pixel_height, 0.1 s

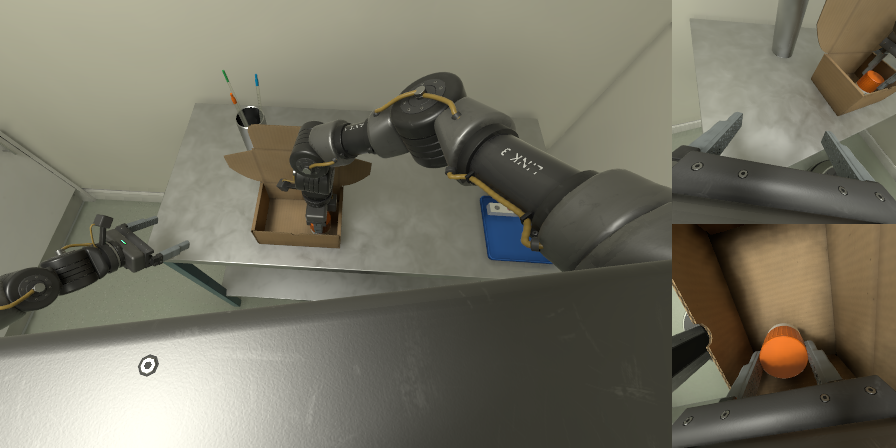R -43 759 371, 0 100 0, 7 0 100, 57. L -422 718 310, 50 58 65, 81 -5 -58, 110. Base. Camera 819, 0 91 42, 100 0 0

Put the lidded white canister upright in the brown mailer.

R319218055500500500513 L167232101
